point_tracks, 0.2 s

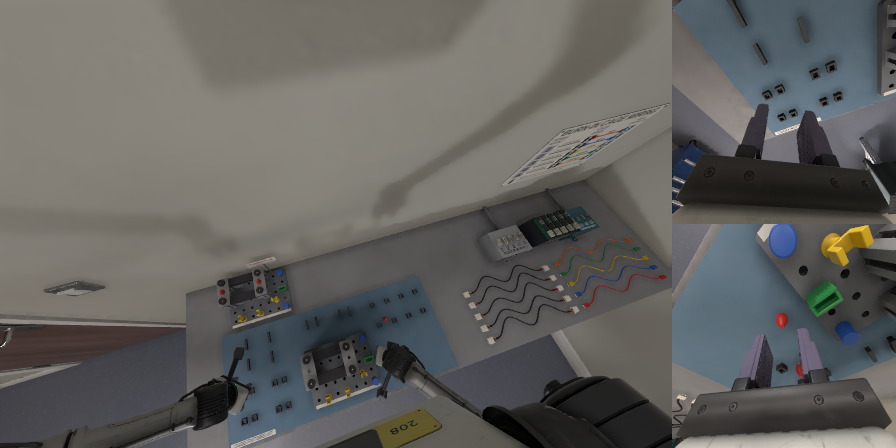R 178 467 791, 0 43 90, -97 -22 11, 32. L -291 496 678, 0 43 90, 94 30 -15, 36. Base. Camera 1011, 0 -43 -90
0: (393.4, 359.4, 0.683)
1: (392.8, 357.3, 0.788)
2: (378.3, 353.2, 0.794)
10: (220.6, 397.5, 0.570)
11: (247.0, 390.7, 0.674)
12: (230.8, 383.0, 0.682)
base: (0.000, 0.000, 0.000)

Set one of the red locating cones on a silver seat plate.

0: (392.3, 358.1, 0.706)
1: (391.9, 356.2, 0.812)
2: (377.7, 352.4, 0.818)
10: (219.5, 397.9, 0.570)
11: (246.3, 390.9, 0.674)
12: (230.0, 383.4, 0.682)
